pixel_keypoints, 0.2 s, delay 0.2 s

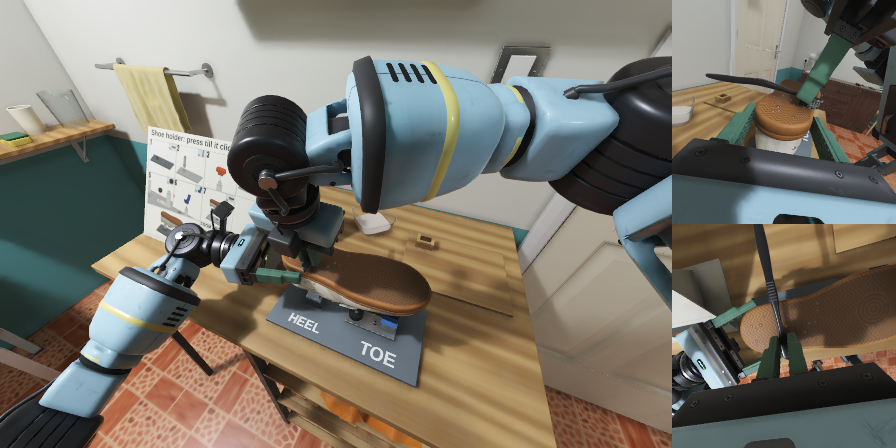R -43 52 388, 7 58 81, 92 27 -27, 12. L -66 63 435, 99 10 -10, -14 65 -75, 76. Base. Camera 466, 0 -77 -64

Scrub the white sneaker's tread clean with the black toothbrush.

R473457589480523563490528572 L402539501457578510469524493 B500500500
